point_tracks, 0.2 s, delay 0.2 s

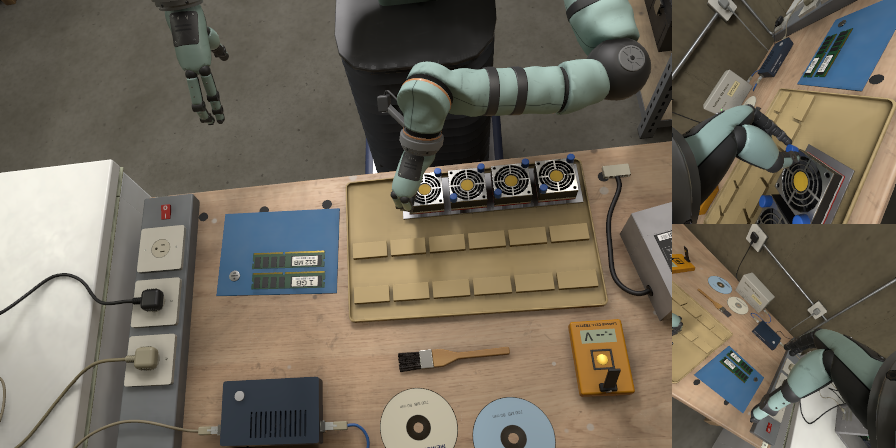R -156 -185 838, 20 38 90, -3 92 -38, 81, tips 13 -10 103, 18 89 104, 3 90 105. L 122 -41 1049, 20 38 90, 36 -89 29, 5, tips 13 -27 104, 13 -52 106, 5 -37 57. Camera 1900, -20 -38 -90
0: (180.5, 24.6, 0.729)
1: (222.2, 53.4, 0.857)
2: (214.4, 116.7, 0.819)
3: (0.013, -0.010, 0.103)
4: (0.018, 0.089, 0.104)
5: (0.003, 0.090, 0.105)
10: (400.7, 165.5, 0.940)
11: (410.7, 192.0, 1.052)
12: (405.7, 205.2, 1.045)
13: (0.013, -0.027, 0.104)
14: (0.013, -0.052, 0.106)
15: (0.005, -0.037, 0.057)

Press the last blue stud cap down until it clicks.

0: (180.7, 24.5, 0.729)
1: (222.3, 53.4, 0.857)
2: (214.5, 116.6, 0.819)
10: (401.1, 164.5, 0.938)
11: (411.3, 190.5, 1.050)
12: (405.8, 205.0, 1.042)
13: (0.013, -0.025, 0.104)
14: (0.013, -0.053, 0.106)
15: (0.005, -0.037, 0.060)
